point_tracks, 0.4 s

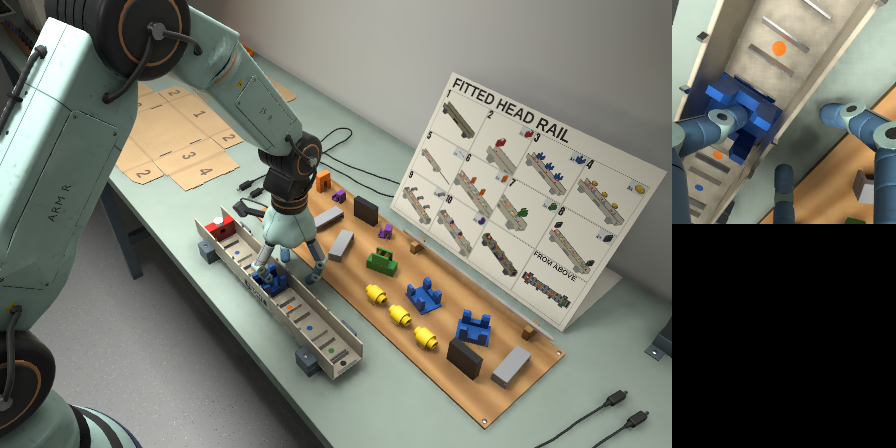R -86 86 981, -6 79 61, 75 -37 55, 65, tips 0 -41 144, 36 21 147, -35 20 146. Base. Camera 752, -2 -74 -67
0: (288.3, 218.0, 0.907)
1: (268.2, 280.8, 0.957)
2: (305.8, 261.1, 1.004)
3: (0.000, -0.041, 0.144)
4: (0.036, 0.021, 0.147)
5: (-0.035, 0.020, 0.146)
base: (0.000, 0.000, 0.000)

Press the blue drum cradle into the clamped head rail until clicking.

0: (286.3, 225.3, 0.914)
1: (269.4, 286.6, 0.968)
2: (306.2, 265.6, 1.012)
3: (0.000, -0.039, 0.148)
4: (0.034, 0.020, 0.147)
5: (-0.034, 0.020, 0.147)
